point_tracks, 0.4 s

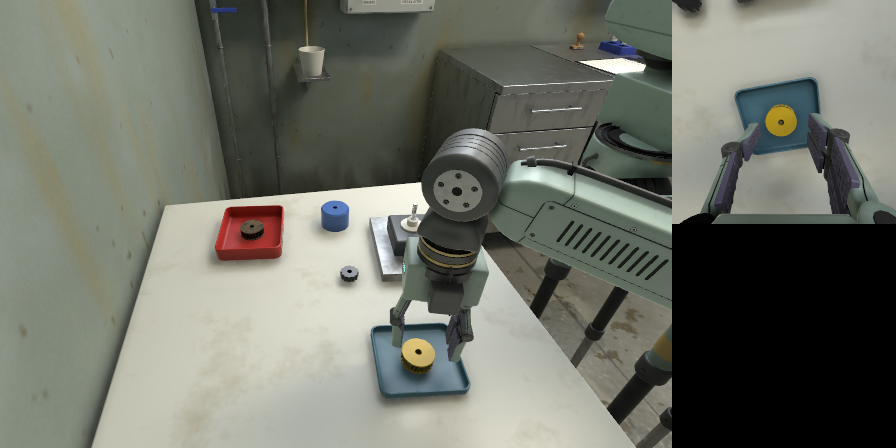R 119 150 506, -1 80 60, 99 8 -9, 60. Base. Camera 1340, 1 -80 -60
0: (440.9, 270.2, 0.434)
1: (394.3, 332.9, 0.510)
2: (455.6, 339.3, 0.503)
base: (0.000, 0.000, 0.000)

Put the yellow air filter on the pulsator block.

0: (436.5, 276.7, 0.442)
1: (391.4, 337.7, 0.517)
2: (451.8, 344.0, 0.510)
